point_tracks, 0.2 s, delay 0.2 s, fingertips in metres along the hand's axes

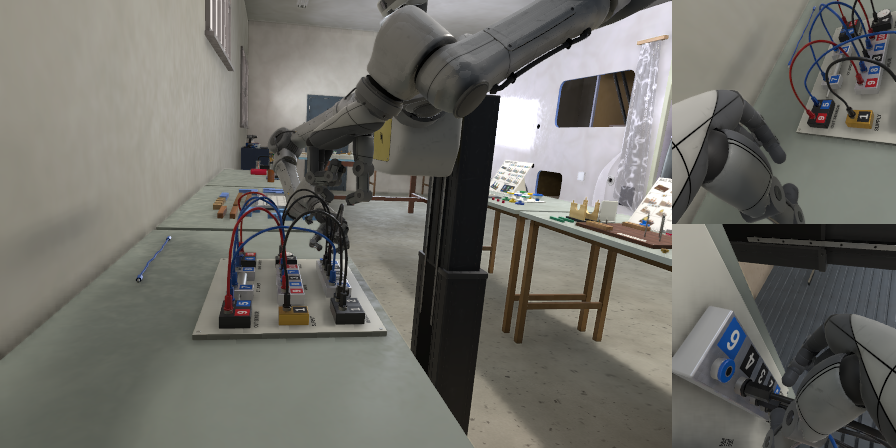R -27 74 1214, -25 71 -66, 97 19 -17, 13, tips 16 30 122, 18 72 124, 7 47 79, -11 43 71. L 5 -33 650, -5 98 20, 81 16 -57, 12, tips 16 -30 122, 18 -71 124, 7 -47 80, -11 -43 71. Base. Camera 400, 5 -98 -20
0: (336.2, 219.3, 1.293)
1: (319.4, 248.8, 1.217)
2: (331.1, 251.2, 1.211)
3 thumb: (0.016, 0.030, 0.122)
4 index: (0.018, 0.072, 0.124)
5 middle: (0.007, 0.047, 0.079)
6 ring: (-0.011, 0.043, 0.071)
10: (343.0, 117.2, 0.626)
11: (347.4, 202.2, 0.640)
12: (329.6, 199.4, 0.659)
13 thumb: (0.016, -0.030, 0.122)
14 index: (0.018, -0.071, 0.124)
15 middle: (0.007, -0.047, 0.080)
16 ring: (-0.011, -0.043, 0.071)
base: (0.000, 0.000, 0.000)

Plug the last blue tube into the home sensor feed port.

0: (336.5, 214.3, 1.310)
1: (319.5, 242.8, 1.234)
2: (330.4, 245.0, 1.228)
3 thumb: (0.017, 0.030, 0.123)
4 index: (0.018, 0.072, 0.123)
5 middle: (0.007, 0.047, 0.080)
6 ring: (-0.011, 0.043, 0.070)
10: (342.8, 117.4, 0.626)
11: (347.2, 202.4, 0.640)
12: (329.3, 199.5, 0.659)
13 thumb: (0.017, -0.030, 0.122)
14 index: (0.017, -0.071, 0.123)
